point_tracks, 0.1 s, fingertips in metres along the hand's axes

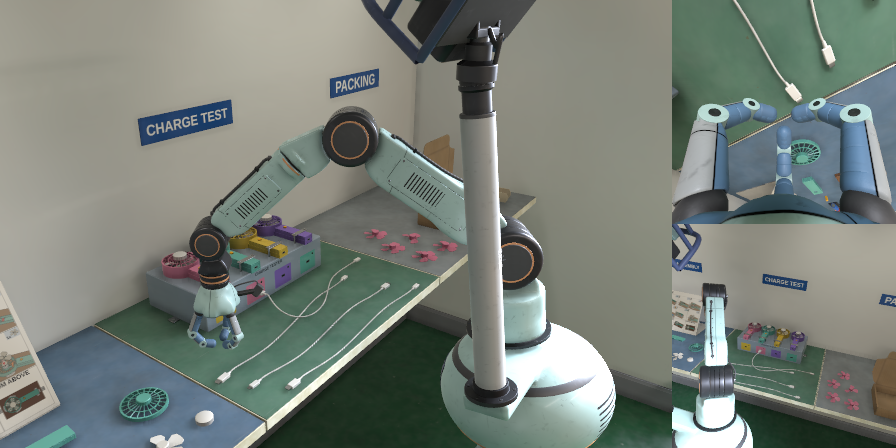R -250 261 1247, 1 93 38, -14 37 -92, 19, tips 0 -17 133, 15 9 133, -15 9 133. Base. Camera 796, -1 -92 -38
0: (214.9, 295.0, 1.202)
1: (222.5, 338.7, 1.265)
2: (216.7, 348.9, 1.229)
3 thumb: (0.000, -0.017, 0.133)
4 index: (0.015, 0.009, 0.133)
5 middle: (-0.015, 0.009, 0.133)
base: (0.000, 0.000, 0.000)

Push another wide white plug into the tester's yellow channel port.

0: (216.2, 297.0, 1.206)
1: (223.7, 340.5, 1.269)
2: (217.7, 350.7, 1.233)
4 index: (0.016, 0.009, 0.133)
